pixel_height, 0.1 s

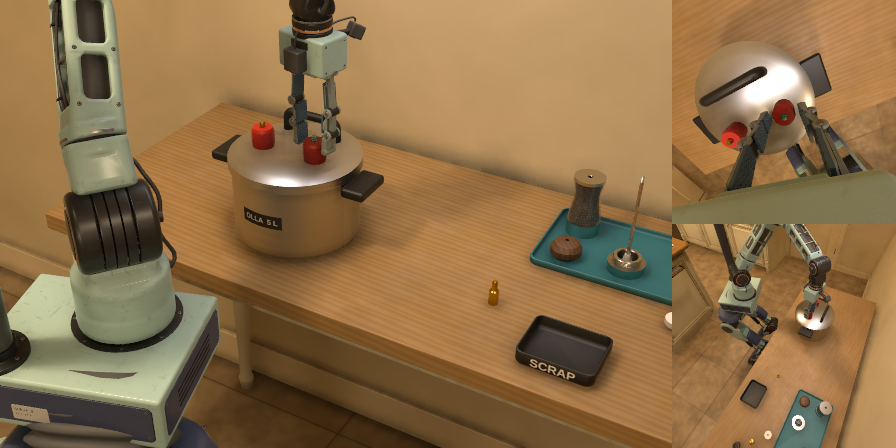R -40 715 1386, 0 100 0, 74 0 -67, 50. Camera 919, 0 54 84, 100 1 0

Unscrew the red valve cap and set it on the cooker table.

R314141193500500500500
